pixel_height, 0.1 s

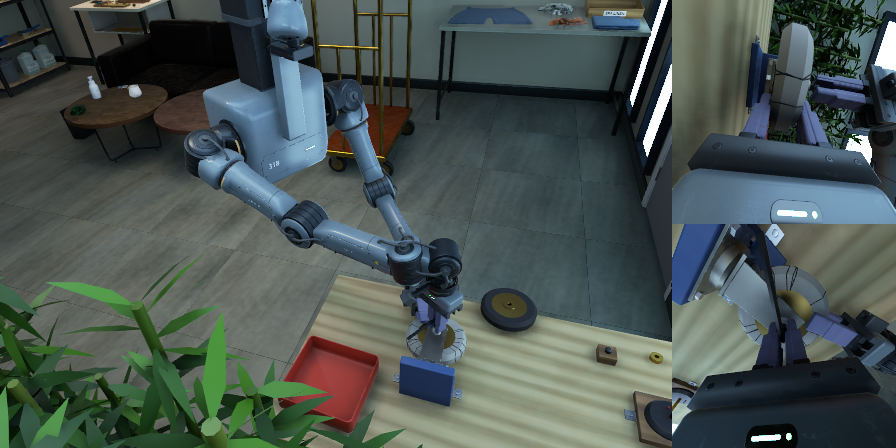R 184 890 756, 0 100 0, -58 0 82, 11. L 164 945 802, 0 0 -100, 0 -100 0, 38. Base. Camera 1014, -4 60 80, 100 7 0

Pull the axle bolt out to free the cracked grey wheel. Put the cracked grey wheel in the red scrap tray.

R436322128500500500489 L424324070500500500490 B500500500
